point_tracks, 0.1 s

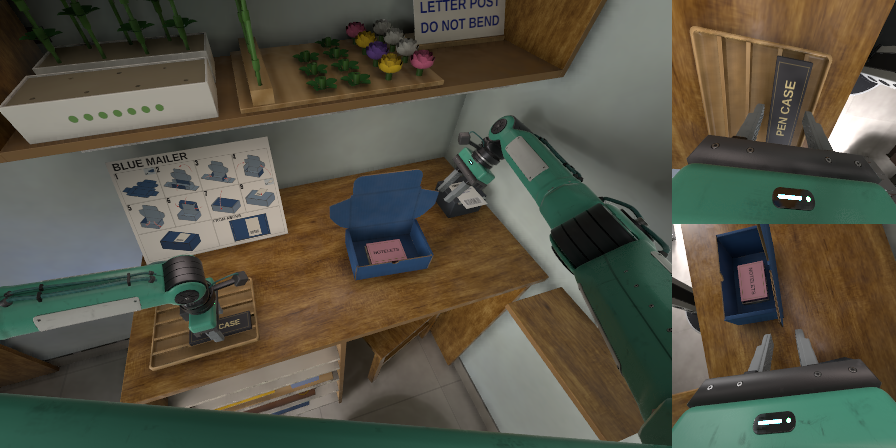R 314 -89 844, -53 62 57, -19 -75 64, 33. L -284 240 712, 0 65 76, 28 73 -63, 58. Base. Camera 744, 0 -65 -76
0: (479.4, 160.5, 0.775)
1: (449.2, 198.4, 0.826)
2: (441.2, 185.6, 0.861)
10: (199.6, 300.0, 0.621)
11: (217.6, 338.4, 0.688)
12: (216.5, 308.2, 0.736)
base: (0.000, 0.000, 0.000)

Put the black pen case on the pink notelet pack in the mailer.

0: (479.4, 160.5, 0.775)
1: (449.3, 198.3, 0.826)
2: (441.3, 185.6, 0.860)
10: (202.6, 303.7, 0.634)
11: (220.0, 340.9, 0.701)
12: (218.7, 311.0, 0.749)
